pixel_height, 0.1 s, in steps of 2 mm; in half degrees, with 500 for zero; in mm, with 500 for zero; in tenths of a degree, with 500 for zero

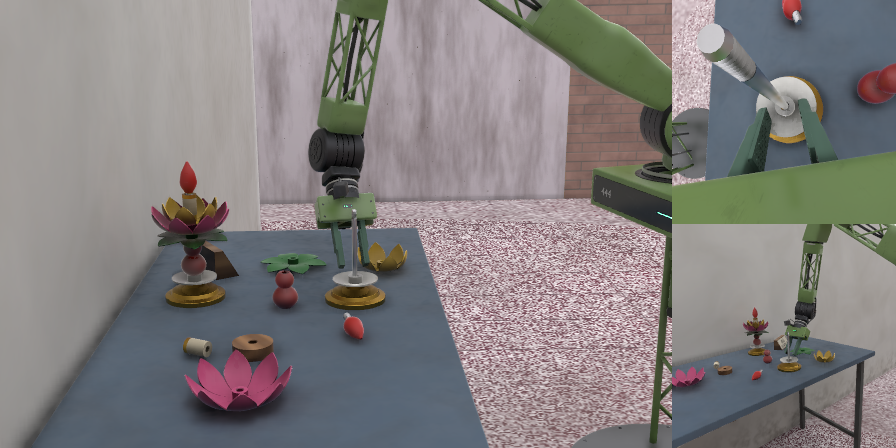R 24 508 1574, 12 81 -58, -98 0 -21, 36. Base. Camera 1333, -1 26 97, 100 2 0

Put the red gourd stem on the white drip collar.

R348248426507500501500 B500500500
